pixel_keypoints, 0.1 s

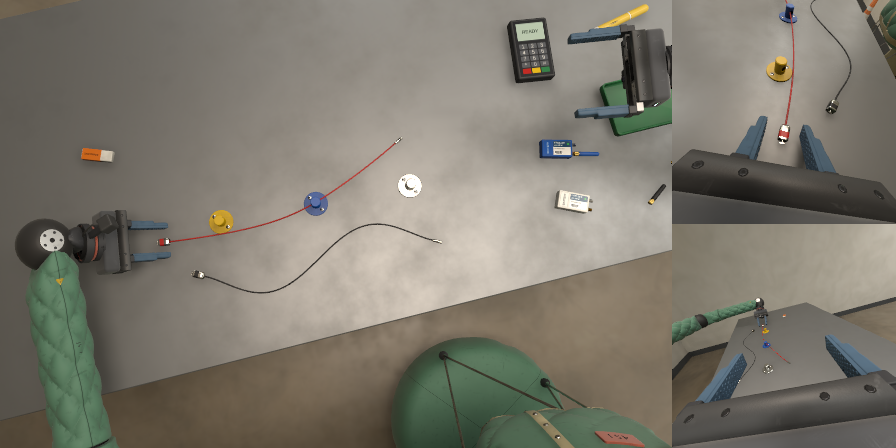R 384 -233 884, -99 7 13, -5 -99 9, 110. L -337 33 1088, 73 -1 68, 14 98 -13, 46. Camera 1951, 0 -13 -99

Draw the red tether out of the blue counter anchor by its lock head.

R822266500 L263527500327534503325513498
